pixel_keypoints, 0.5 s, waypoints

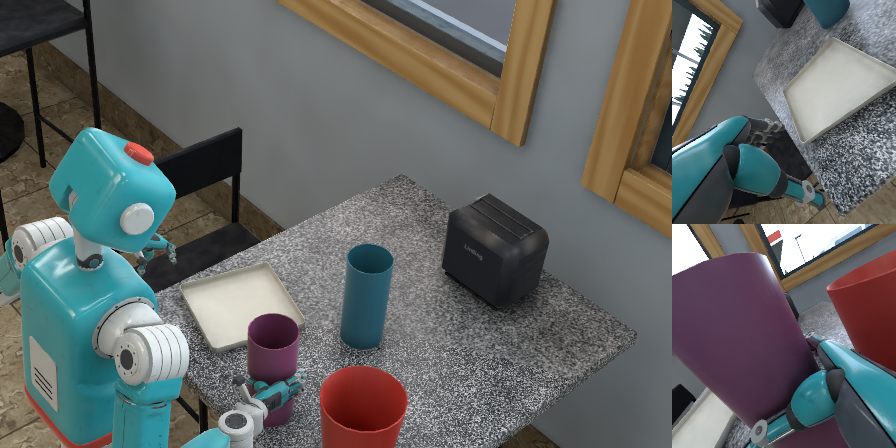R -116 258 1786, -21 -51 83, 98 -7 20, 63, tips 10 -24 69, 14 87 70, 2 88 71, -8 88 68, -21 83 54. L -345 83 1944, -7 78 62, -74 37 -56, 63, tips 10 8 81, 14 -69 82, 3 -70 83, -8 -70 80, -19 -69 68. Camera 1429, 7 -78 -62

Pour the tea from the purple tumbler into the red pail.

R444781502i500500501m500500500r500498502l501499502 L319490500303576500339550500
